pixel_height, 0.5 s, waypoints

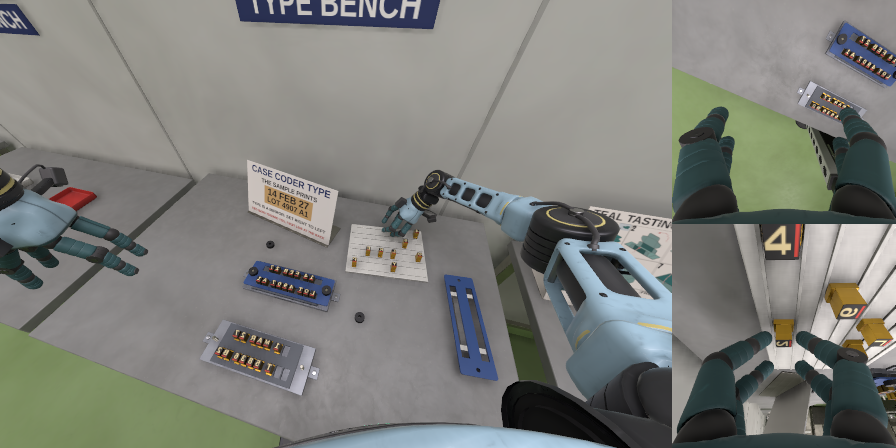R 183 576 509, -48 87 7, -15 0 -99, 24, tips 19 -20 131, 19 20 131, -19 20 131, -19 -20 131. L -390 304 188, 0 100 0, 99 0 17, 112, tips 19 66 131, 19 -66 131, -19 -66 131, -19 66 131. Base. Camera 621, 0 74 67, 100 0 0

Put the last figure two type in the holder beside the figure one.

R388226045500500500484t500508500i500491500m500493500r500507500 L087264317 B500500500
